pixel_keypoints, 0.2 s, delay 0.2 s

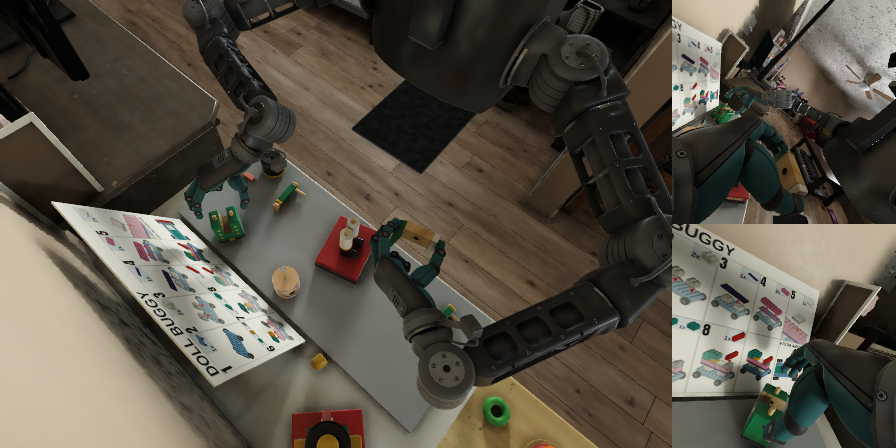R -241 -35 812, -14 65 74, -93 16 -32, 76, tips 15 1 124, 24 92 125, 6 92 125, -10 40 67. L 130 21 640, 41 -68 61, 91 38 -18, 65, tips 15 -5 124, 24 -84 125, 6 -86 126, -10 -43 56. Base. Camera 817, 2 -48 -88

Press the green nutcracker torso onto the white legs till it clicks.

R383424531411480528364491527t500500500i500500500m500500500r500500500 L554603500597530502557506498t502471497i499515499m499513498r500500500
